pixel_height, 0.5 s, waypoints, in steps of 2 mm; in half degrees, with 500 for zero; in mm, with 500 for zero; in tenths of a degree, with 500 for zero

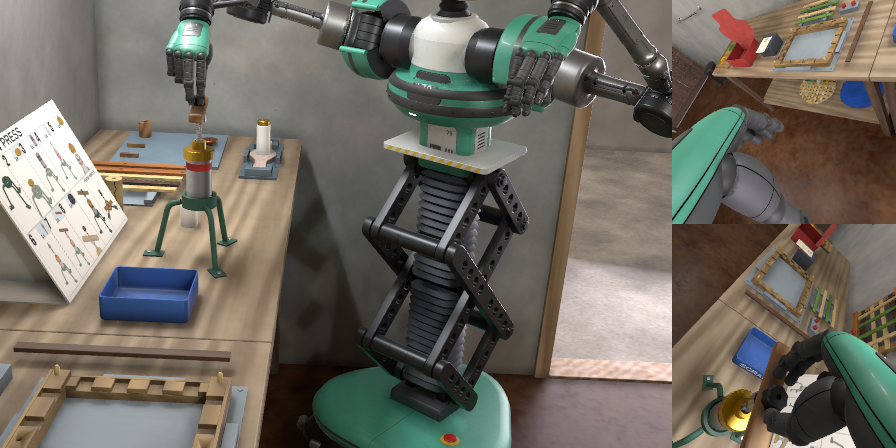R -241 342 1560, -1 100 0, -2 0 -100, 32, tips 15 23 124, 23 70 126, 6 71 125, -10 41 64, -21 39 58. L 323 274 1326, 0 100 0, 65 0 76, 96, tips 15 12 123, 21 -106 124, 4 -106 125, -13 -107 122, -28 -104 102. Base. Camera 1472, 2 35 94, 100 -5 0

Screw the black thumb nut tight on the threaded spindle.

R198095564500431499499t500500500i500500500m500500500r500499502l500500502 L528101599 B500500500
